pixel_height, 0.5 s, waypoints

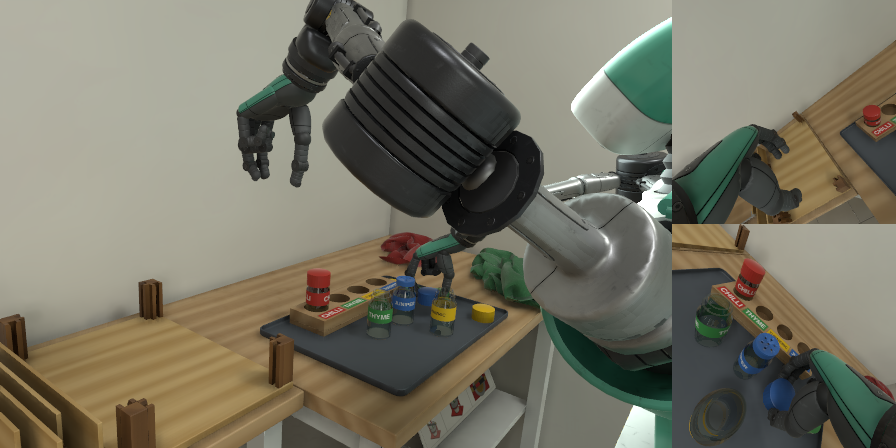R 215 394 1051, 1 100 0, -85 1 52, 38, tips 16 19 124, 24 72 125, 6 73 125, -10 40 63, -21 39 57. L -75 111 730, 0 100 -1, 78 -1 -62, 52, tips 15 -13 125, 24 -80 125, 6 -80 125, -10 -41 66, -21 -39 59. Base. Camera 449, 1 24 97, 100 -5 0

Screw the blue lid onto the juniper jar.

R412255142500444500485t502528492i498484496m500484495r500500495l500501496 L276172338500500500501t500500500i500500500m500499500r500500500l501500500 B500500500
